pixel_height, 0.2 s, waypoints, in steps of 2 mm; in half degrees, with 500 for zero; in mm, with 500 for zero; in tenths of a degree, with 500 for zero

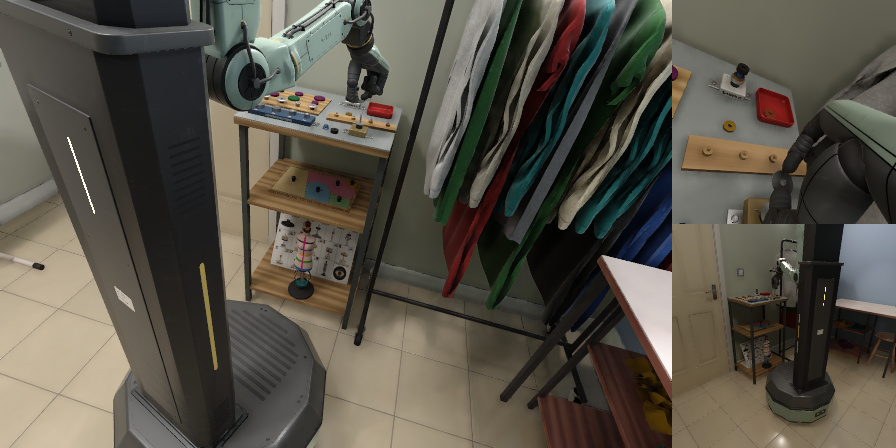R 107 307 976, 0 100 1, 65 -1 76, 10, tips 23 35 129, 24 74 131, 8 54 76, -14 51 67. Base. Camera 1209, 8 60 80, 99 -13 0

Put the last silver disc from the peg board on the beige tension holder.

R362107448500512500490t501506497i502493496m500500500r500499501 B500500500
